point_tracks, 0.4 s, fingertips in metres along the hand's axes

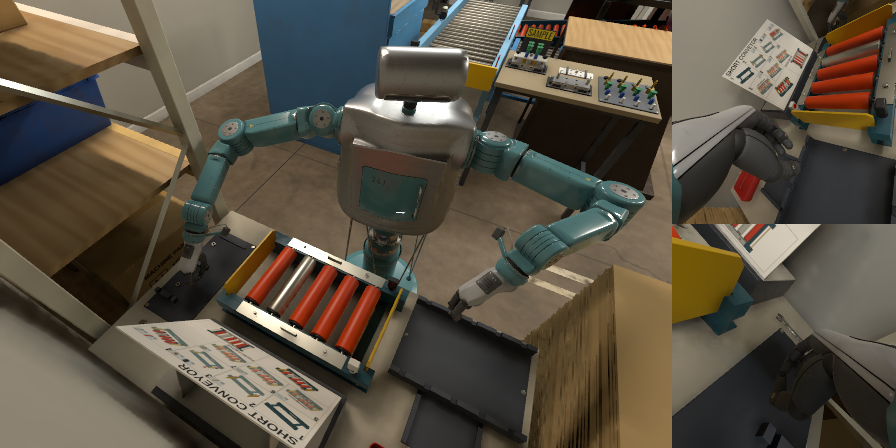R -440 173 1034, -3 66 75, -35 70 -63, 2, tips 18 34 106, 19 57 108, 7 44 64. L 296 197 750, -2 65 76, 89 -33 31, 20, tips 15 -29 125, 21 -64 125, 4 -64 125. Base. Camera 941, 1 -65 -76
0: (186.5, 254.5, 0.944)
1: (200.6, 273.8, 1.041)
2: (196.3, 279.3, 1.027)
3 thumb: (0.018, 0.034, 0.106)
4 index: (0.019, 0.057, 0.108)
5 middle: (0.007, 0.044, 0.064)
10: (480.0, 280.6, 0.660)
11: (467.9, 303.5, 0.757)
12: (454.8, 310.6, 0.744)
13 thumb: (0.015, -0.029, 0.125)
14 index: (0.021, -0.064, 0.125)
15 middle: (0.004, -0.064, 0.125)
base: (0.000, 0.000, 0.000)

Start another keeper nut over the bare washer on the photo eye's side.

0: (205.0, 240.6, 0.923)
1: (216.8, 261.5, 1.019)
2: (214.9, 266.8, 1.006)
3 thumb: (0.018, 0.037, 0.105)
4 index: (0.020, 0.054, 0.107)
13 thumb: (0.015, -0.029, 0.124)
